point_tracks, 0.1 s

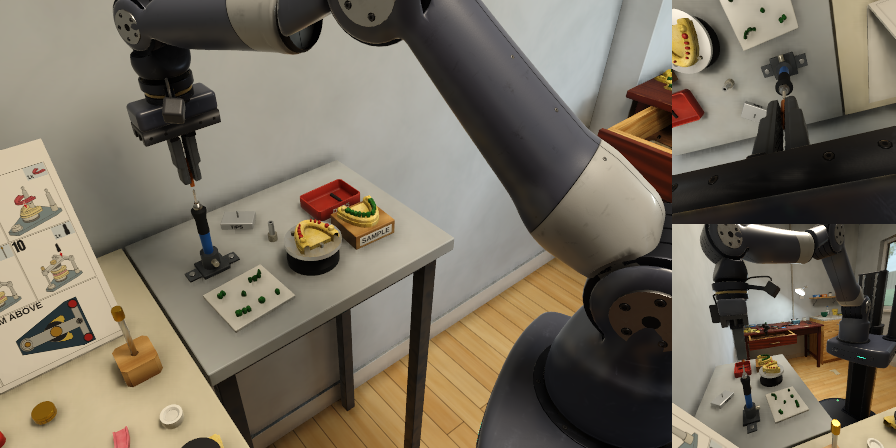R -217 -75 795, 5 80 60, -81 39 -45, 6. Base. Camera 599, -5 -80 -60
0: (169.5, 96.4, 0.723)
1: (196.4, 169.4, 0.801)
2: (180.2, 175.4, 0.789)
base: (0.000, 0.000, 0.000)

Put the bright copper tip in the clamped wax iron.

0: (170.1, 98.1, 0.725)
1: (195.0, 171.5, 0.802)
2: (182.5, 176.1, 0.793)
